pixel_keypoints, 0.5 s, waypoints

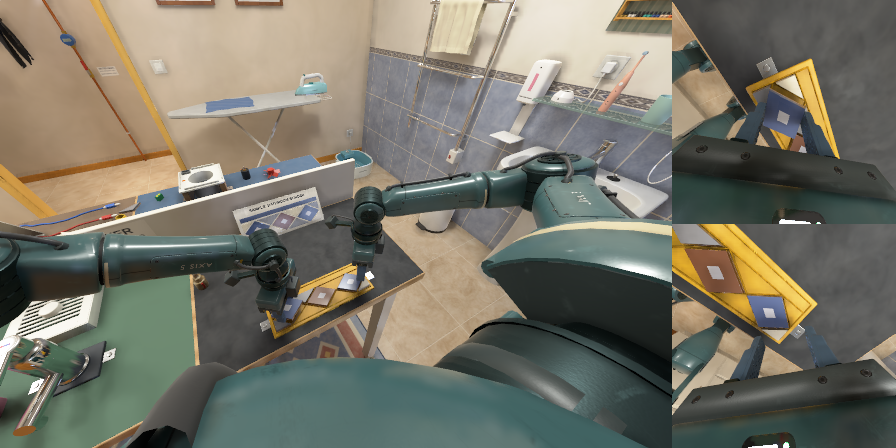R 69 113 598, 1 72 69, 16 -69 71, 57. L -124 199 544, 1 73 68, 15 -68 72, 50. Base. Camera 1407, 0 -72 -69

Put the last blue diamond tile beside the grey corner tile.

R528516500 L441580509455603503446640514
